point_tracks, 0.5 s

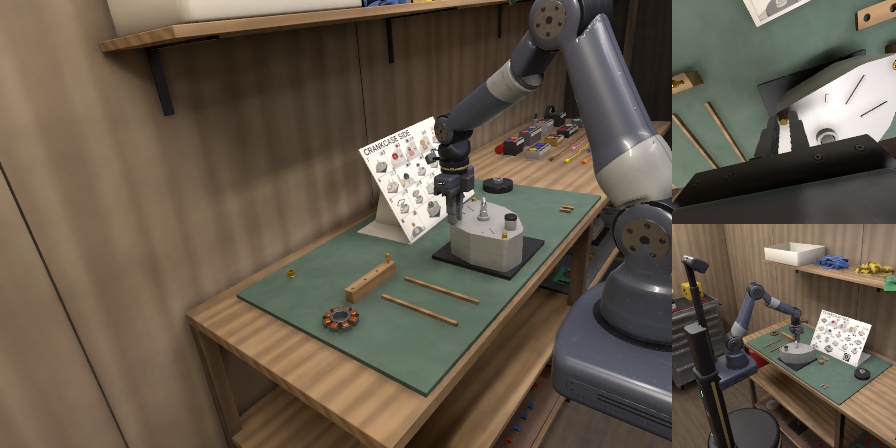R 297 -18 1091, 12 91 40, 69 -37 62, 17. Base. Camera 581, -13 -91 -40
0: (453.2, 170.0, 1.042)
1: (450.1, 218.6, 1.079)
2: (457.8, 213.3, 1.102)
base: (0.000, 0.000, 0.000)

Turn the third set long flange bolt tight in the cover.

0: (453.0, 169.7, 1.043)
1: (458.5, 217.9, 1.075)
2: (449.2, 213.4, 1.106)
